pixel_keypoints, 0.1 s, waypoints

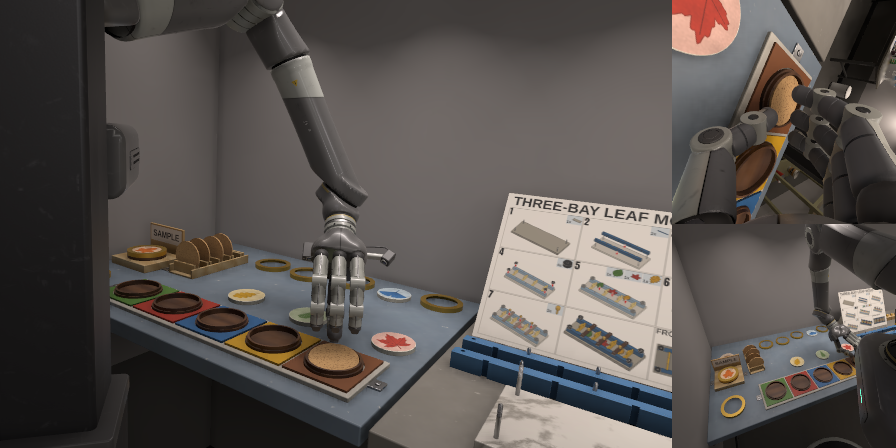R -1 161 765, -5 79 -61, 5 -60 -80, 14, tips 0 -19 175, 30 17 178, 0 18 178, -30 17 178. Base. Camera 358, 7 -98 -19

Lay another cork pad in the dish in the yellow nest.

R502555495498656493499641493t500500500i500501500m500500500r500500500 B500500500
